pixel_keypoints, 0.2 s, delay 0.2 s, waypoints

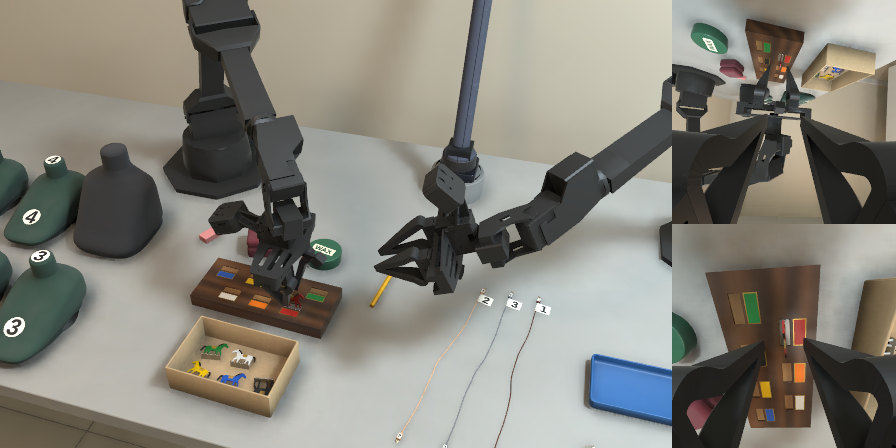R -73 103 1087, -2 76 65, -34 60 -72, 35. L 66 46 976, -88 20 44, -22 65 -73, 30. Camera 1583, -1 -79 -62

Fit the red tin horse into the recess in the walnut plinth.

R447496490457569490442606490 L630524502544565502549532499
